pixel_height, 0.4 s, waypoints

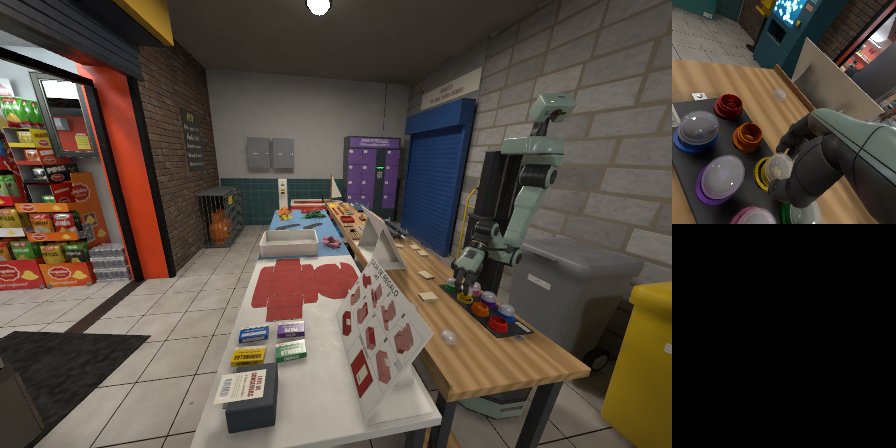R 549 503 810, 0 100 0, -82 0 -57, 41, tips 18 25 149, 31 84 151, 7 86 150, -13 52 67. Base. Camera 565, 1 28 96, 100 -2 0

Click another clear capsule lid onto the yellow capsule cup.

R466287062500500500485t504539488i497479495m500481493r500500500 B500500500
